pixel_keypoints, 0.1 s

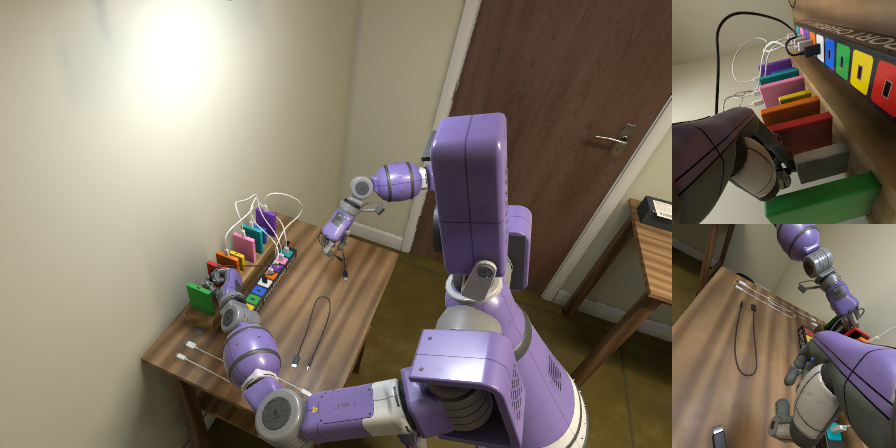R -4 89 1303, -11 76 64, -67 42 -61, 10, tips 17 30 106, 18 65 108, 6 43 74, -10 40 66. L -349 162 1157, -87 -5 50, -40 67 -63, 0, tips 10 -42 122, 24 -55 126, 6 -53 125, -10 -43 56. Base. Camera 1049, 8 -74 -66

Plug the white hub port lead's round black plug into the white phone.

R502498500502537502494545498t500500500i500500500m500500500r500501499 L407594503372591503376583503t503492497i499505498m499505498r500501501
